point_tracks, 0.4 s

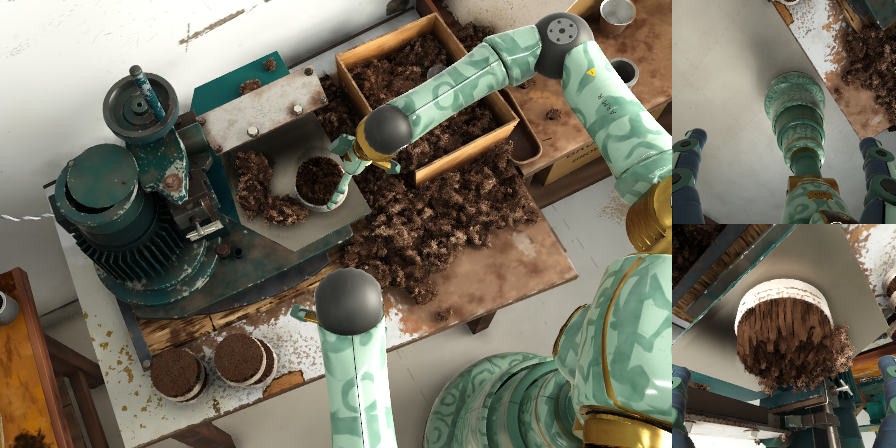R 0 -80 1187, -41 27 87, -16 92 -36, 83, tips 0 -58 91, 0 57 92. L 22 139 887, 6 37 93, 33 -88 33, 83, tips 0 50 96, 0 -49 97. Camera 1341, -6 -37 -93
0: (369.9, 142.9, 1.082)
1: (340.0, 141.4, 1.205)
2: (329.4, 201.4, 1.168)
3: (0.000, -0.058, 0.091)
4: (0.000, 0.057, 0.092)
10: (350.1, 316.4, 0.775)
11: (368.5, 302.2, 0.904)
12: (339.6, 386.1, 0.870)
13: (0.000, 0.050, 0.096)
14: (0.000, -0.049, 0.097)

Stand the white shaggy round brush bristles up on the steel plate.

0: (422.0, 137.5, 1.042)
1: (385.8, 136.6, 1.165)
2: (376.2, 198.5, 1.128)
10: (350.6, 316.3, 0.775)
11: (368.8, 302.1, 0.904)
12: (339.9, 385.9, 0.870)
